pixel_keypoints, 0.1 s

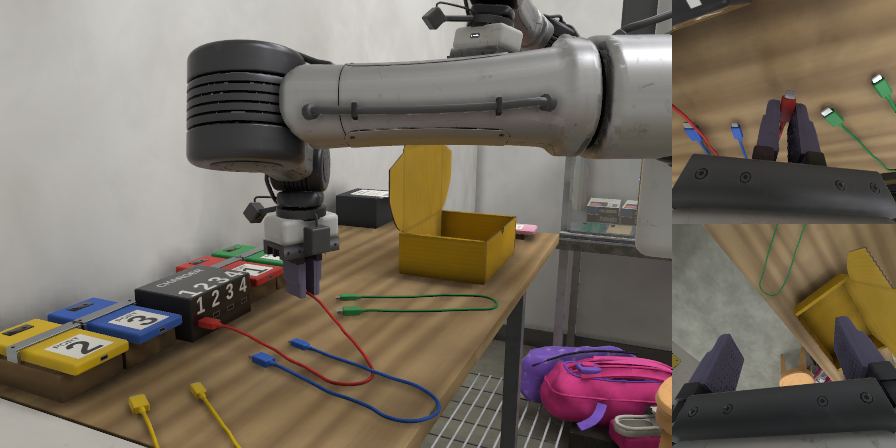R 214 -195 957, -18 98 8, -57 -17 80, 94. L -48 88 893, 1 98 22, 80 -14 59, 12. Base. Camera 330, -1 -98 -21

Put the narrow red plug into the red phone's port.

R653192501 L462449523469568519459572525 B500500500
